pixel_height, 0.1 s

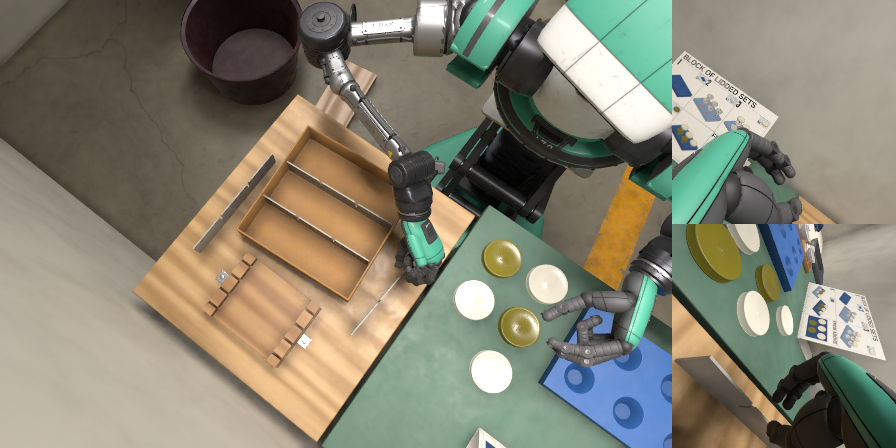R 130 907 123, -38 82 -43, 71 -4 -70, 18, tips 15 30 125, 23 63 125, 7 64 125, -10 40 66, -21 39 59. L 297 658 6, -93 36 -9, -8 5 100, 21, tips 15 -28 125, 23 -64 126, 6 -65 125, -10 -40 66, -22 -39 60. Base. Camera 990, -1 97 23, 100 1 0

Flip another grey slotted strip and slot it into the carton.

R405268076500500500501t500499500i500500500m500500499r500500500l499500499 L554328332500500500499t500500500m500500499r500500500l500500500 B500500500
